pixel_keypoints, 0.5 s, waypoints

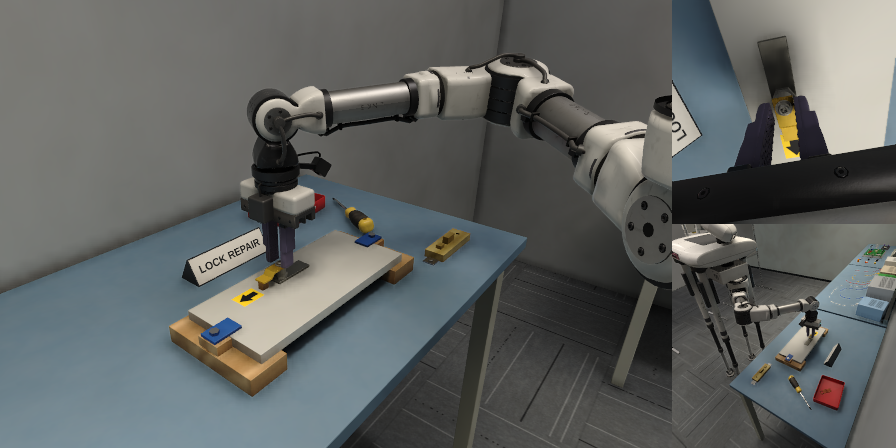R -89 51 761, -1 90 43, 80 27 -53, 20. Base. Camera 459, 1 -90 -43

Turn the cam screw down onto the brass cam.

R440441500431551475455542526 B500500500
